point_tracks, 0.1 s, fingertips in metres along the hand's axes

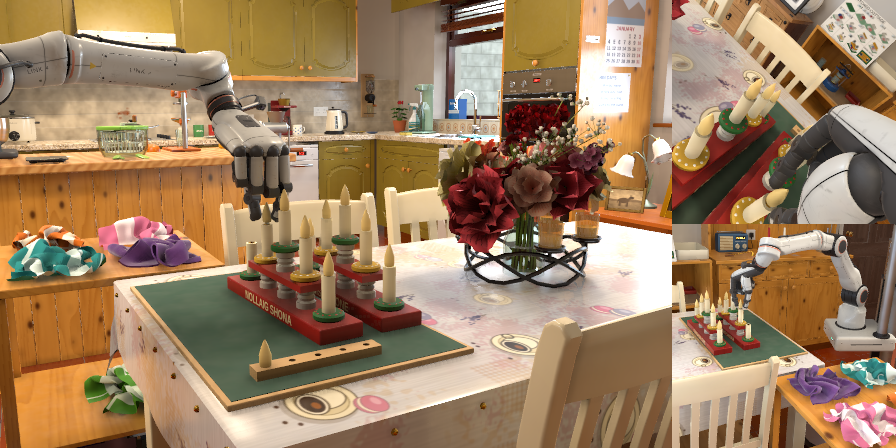R -131 -25 1179, 4 99 15, 69 8 -72, 6, tips 13 47 176, 30 86 178, 9 63 99, -14 58 88, -31 57 80. Camera 1136, -1 -98 -18
0: (261.0, 144.7, 1.160)
1: (260.4, 209.2, 1.188)
2: (268.9, 210.1, 1.169)
3 thumb: (0.013, 0.047, 0.176)
4 index: (0.030, 0.086, 0.178)
5 middle: (0.009, 0.063, 0.099)
6 ring: (-0.014, 0.058, 0.088)
7 little: (-0.031, 0.057, 0.080)

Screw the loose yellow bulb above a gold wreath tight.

0: (261.1, 144.7, 1.160)
1: (261.5, 209.2, 1.185)
2: (268.0, 210.0, 1.171)
3 thumb: (0.006, 0.055, 0.175)
4 index: (0.036, 0.078, 0.177)
